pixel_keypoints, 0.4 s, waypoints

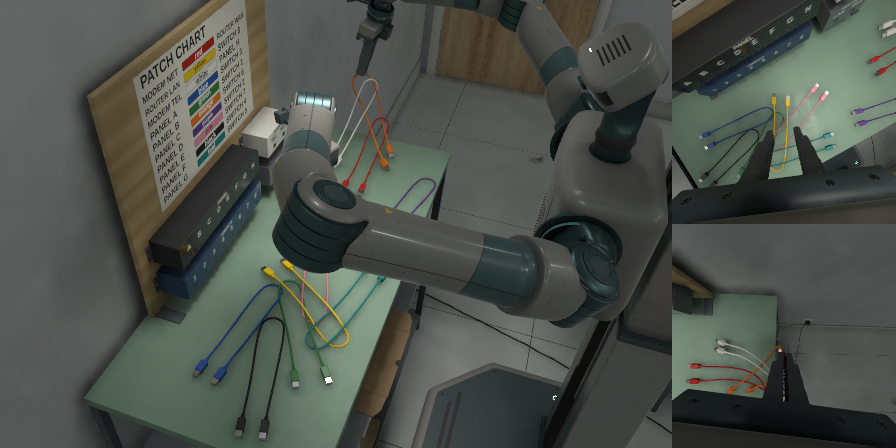R 74 -436 1760, -22 65 73, 45 -59 67, 3. L -71 -19 1264, -12 67 73, 67 -49 56, 36. Base. Camera 1054, 2 -74 -67

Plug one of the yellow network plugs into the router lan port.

R553153419539217425542213422 L469420500 B500500500
